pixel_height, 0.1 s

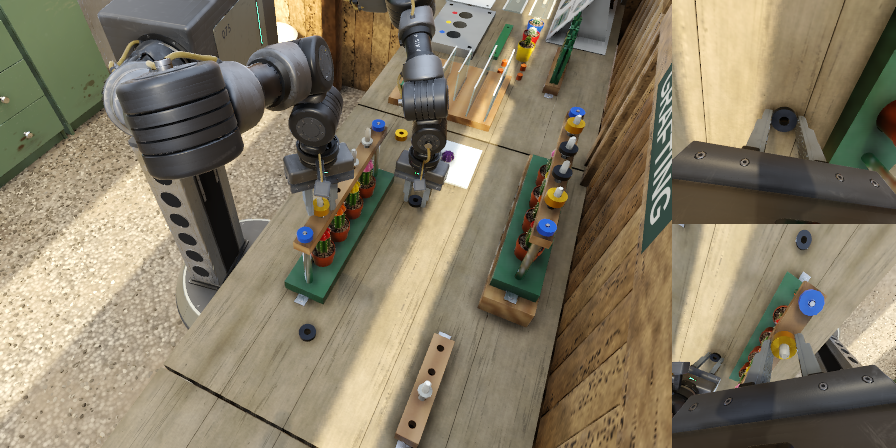R -31 648 566, 0 100 0, -95 0 -32, 31. L 190 835 749, 0 100 0, -90 0 44, 33. Camera 847, 0 78 63, 100 0 0

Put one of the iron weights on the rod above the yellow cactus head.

R320204199500501500515 L415198012500500500468
